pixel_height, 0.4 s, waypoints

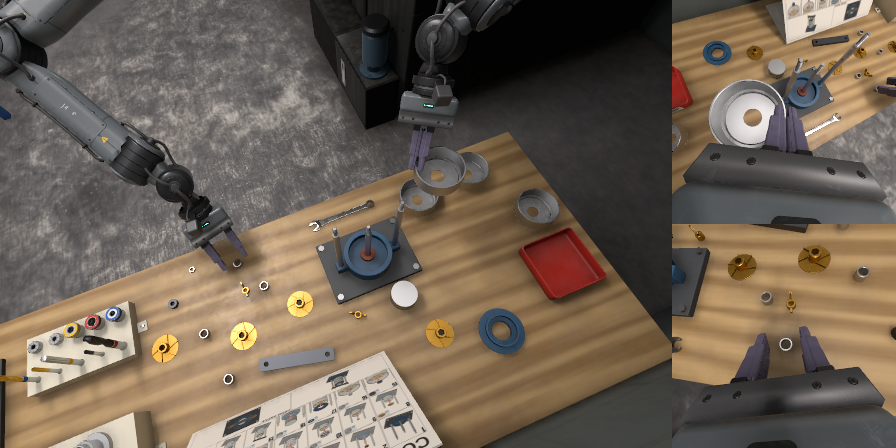R -297 776 283, 38 76 -52, -80 0 -59, 44. L 112 584 394, -15 77 -62, -97 0 24, 5. Base. Camera 821, -6 90 42, 100 7 0

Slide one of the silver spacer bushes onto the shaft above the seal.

R236262020 L416161238500500500495 B500500500
